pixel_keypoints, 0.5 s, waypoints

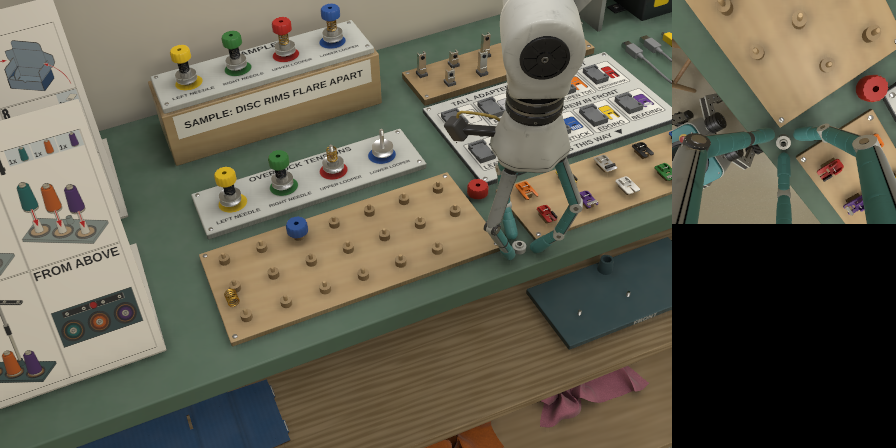R 227 23 988, 9 71 70, 69 -55 47, 26, tips 0 -19 200, 17 10 200, -17 10 200. Base. Camera 732, -9 -71 -70

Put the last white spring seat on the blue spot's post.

R689419501672539504689515499t500505500i496498500m504498500 B500500500
